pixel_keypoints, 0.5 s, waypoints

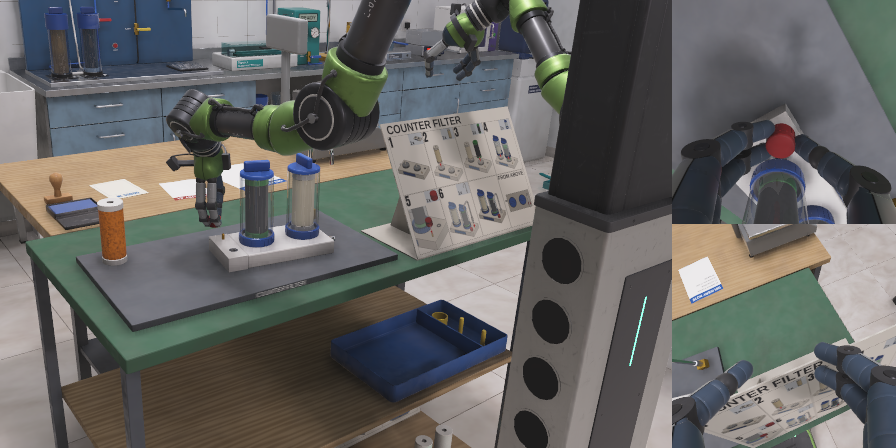R 246 -343 1540, -22 55 80, 94 -8 32, 55, tips 0 -37 145, 12 35 146, -12 35 146. L -249 -16 1406, 2 93 37, 12 -37 92, 17, tips 0 16 145, 12 -17 147, -12 -18 146. Base. Camera 605, 4 -93 -37

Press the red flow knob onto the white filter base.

R627209500590272500623271501t500499500i500500500m500500500 L381411499389492493385498503t500491497i500508498m500508497 B500500500
